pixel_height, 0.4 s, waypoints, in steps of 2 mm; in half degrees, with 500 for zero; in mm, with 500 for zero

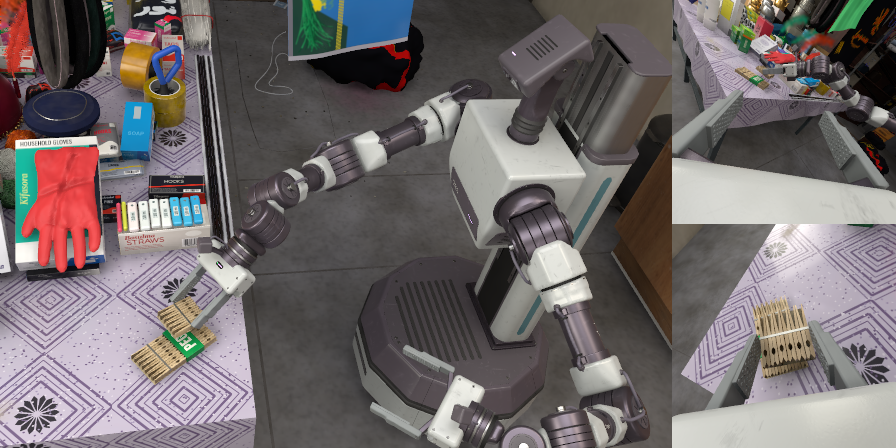R -146 1051 761, -60 59 -53, -66 0 75, 62. L 231 962 591, -85 7 52, 48 -28 83, 104. Camera 1698, 10 71 70, 99 -13 0

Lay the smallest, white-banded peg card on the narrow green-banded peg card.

R177336307499490501495 L394379368
